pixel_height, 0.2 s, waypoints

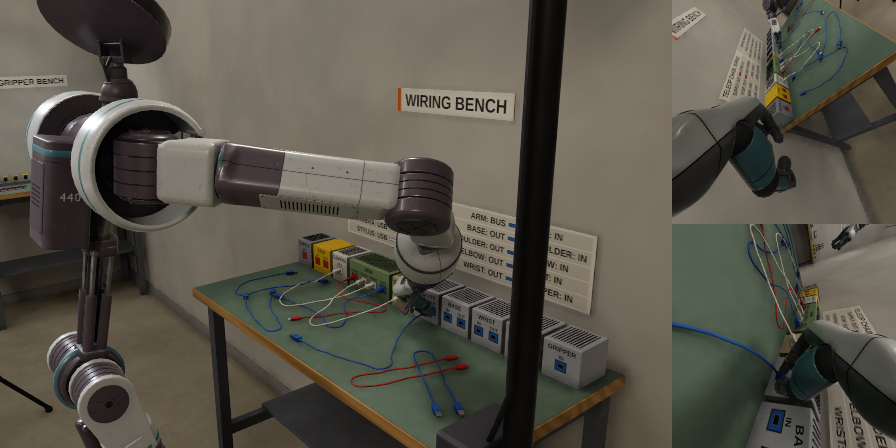R 231 688 1574, 52 75 40, -59 -3 81, 1, tips 22 43 153, 24 74 154, 9 56 79. L -402 533 2236, 24 92 30, -80 1 61, 15, tips 25 -34 133, 26 -83 135, 8 -54 93. Base. Camera 739, 0 27 96, 100 2 0

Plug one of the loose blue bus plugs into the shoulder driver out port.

R427307052499500501499t501520493i503481493m500500500 L230201207501501499501t500500500i501500500m501500500 B500499500
